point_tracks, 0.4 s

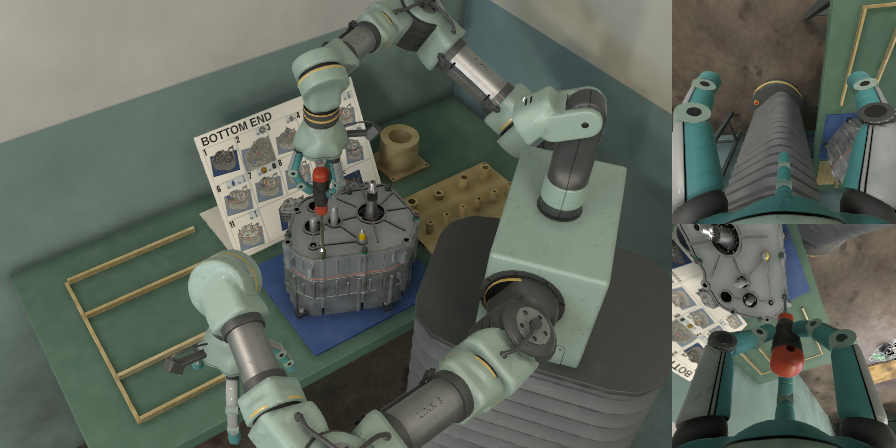R -26 -70 1383, -1 71 71, -41 64 -65, 26, tips 0 -19 145, 20 8 146, -17 13 146. L -143 245 1150, -1 71 71, -85 -37 37, 142, tips 0 82 146, 71 -41 147, -71 -41 147. Base. Camera 1295, 0 -71 -70
0: (320.3, 131.9, 1.299)
1: (326.1, 176.8, 1.398)
2: (315.5, 192.2, 1.369)
3: (0.000, -0.019, 0.145)
4: (0.020, 0.008, 0.146)
5: (-0.017, 0.013, 0.146)
10: (232.8, 337.6, 1.066)
11: (197.5, 361.9, 1.180)
12: (284.5, 410.3, 1.121)
13: (0.000, 0.082, 0.146)
14: (0.071, -0.041, 0.147)
15: (-0.071, -0.041, 0.147)
base: (0.000, 0.000, 0.000)

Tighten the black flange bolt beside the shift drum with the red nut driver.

0: (320.3, 132.0, 1.299)
1: (323.6, 179.2, 1.394)
2: (318.1, 189.8, 1.373)
3: (0.001, -0.010, 0.141)
4: (-0.003, 0.010, 0.137)
5: (-0.006, -0.004, 0.138)
10: (232.7, 337.7, 1.066)
11: (197.4, 362.1, 1.180)
12: (284.4, 410.5, 1.121)
13: (0.000, 0.082, 0.147)
